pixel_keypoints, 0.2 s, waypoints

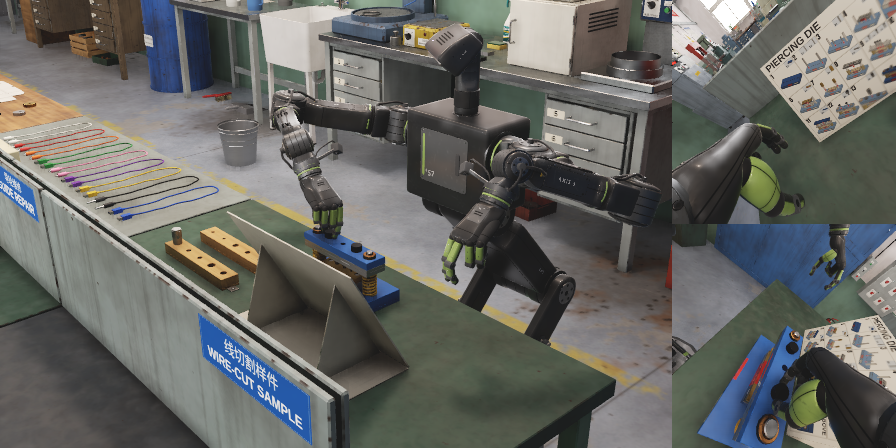R -15 17 1925, 2 91 42, 57 33 -75, 9, tips 15 31 124, 15 66 125, 6 44 67, -10 40 60, -21 39 54. L 259 90 1579, 3 91 41, 77 -28 57, 68, tips 15 -5 124, 24 -88 126, 6 -89 125, -10 -40 66, -21 -39 59. Base. Camera 939, -3 -91 -41

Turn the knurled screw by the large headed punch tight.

R492440500491507498494512501t501511497i501490497m500500497r500500499l500501498 L631484500642557499614576501t500501500i500499500m500500500r500500500l500500500 B500500500
